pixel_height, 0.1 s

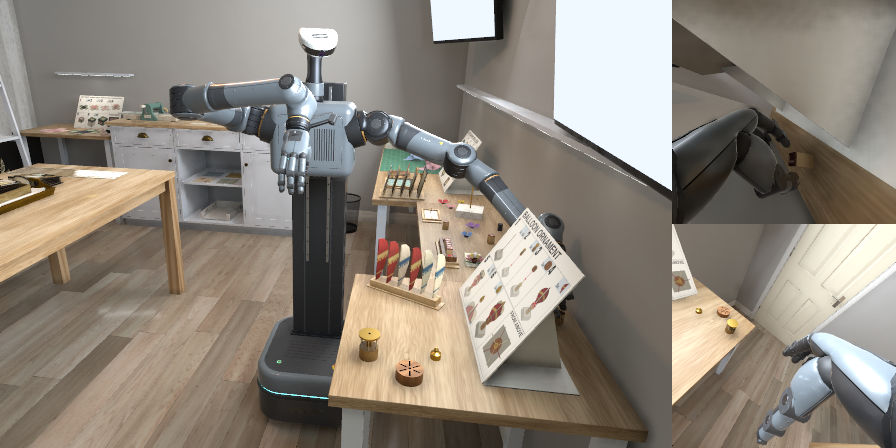R -87 308 1167, 0 100 0, -12 0 -99, 96, tips 17 -13 122, 29 106 123, 6 107 125, -18 107 121. L 586 587 1034, 34 86 -37, 51 16 85, 23, tips 17 -19 123, 26 -73 125, 6 -43 74, -13 -40 66. Base. Camera 632, 1 34 94, 100 -2 0

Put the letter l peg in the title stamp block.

R299182324 L560311034500500500499t500500500i500500500m500500500r500500500 B500500500
